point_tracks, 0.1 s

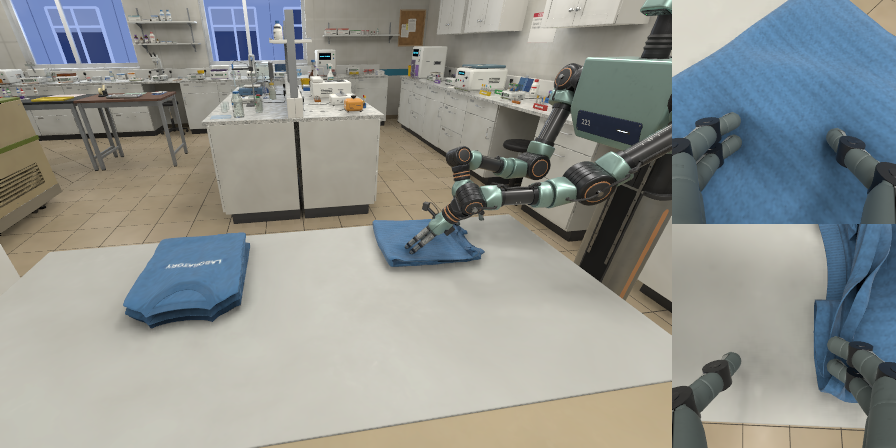R 496 -19 1226, 18 98 6, -98 19 -8, 81, tips 0 -49 146, 12 48 147, -12 49 147. L 273 63 1096, -48 57 67, 62 -31 72, 80, tips 0 49 145, 12 -48 147, -12 -48 147. Base. Camera 1412, -1 -88 -48
0: (462.5, 186.4, 1.219)
1: (480.2, 215.6, 1.231)
2: (454.8, 220.6, 1.222)
3: (0.000, -0.049, 0.146)
4: (0.012, 0.048, 0.147)
5: (-0.012, 0.049, 0.147)
10: (441.7, 221.0, 1.016)
11: (423.2, 236.6, 1.132)
12: (409.9, 247.1, 1.060)
13: (0.000, 0.049, 0.145)
14: (0.012, -0.048, 0.147)
15: (-0.012, -0.048, 0.147)
base: (0.000, 0.000, 0.000)

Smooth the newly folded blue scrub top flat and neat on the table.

0: (464.0, 186.7, 1.219)
1: (481.9, 215.8, 1.230)
2: (456.6, 220.9, 1.222)
5: (-0.012, 0.048, 0.146)
10: (441.6, 222.1, 1.017)
11: (423.3, 237.7, 1.133)
12: (410.1, 248.2, 1.062)
13: (0.000, 0.048, 0.146)
15: (-0.012, -0.048, 0.146)
